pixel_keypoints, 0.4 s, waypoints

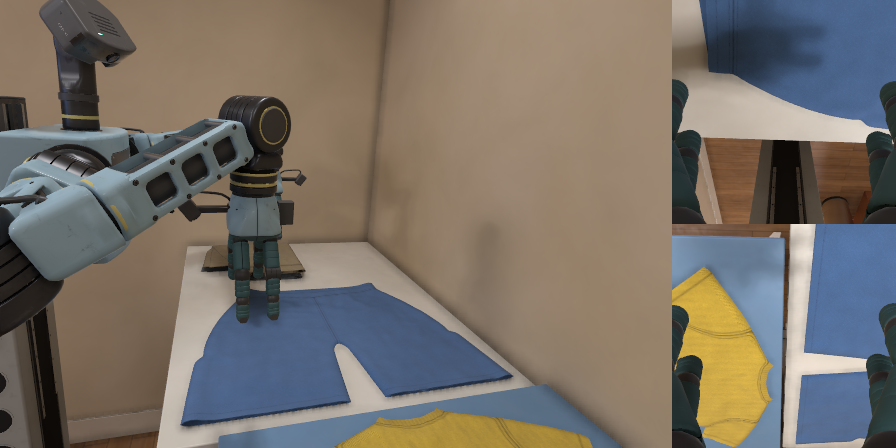R -116 88 556, -7 96 26, -32 -27 91, 112, tips 19 -66 131, 19 66 131, -19 66 131, -19 -66 131. L -166 5 952, -7 96 26, 32 27 -91, 112, tips 19 66 131, 19 -66 131, -19 -66 131, -19 66 131. Base. Camera 492, 7 -96 -26

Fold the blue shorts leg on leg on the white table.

R415466497420626497408568498 L430425499433513498424490499 B509505484
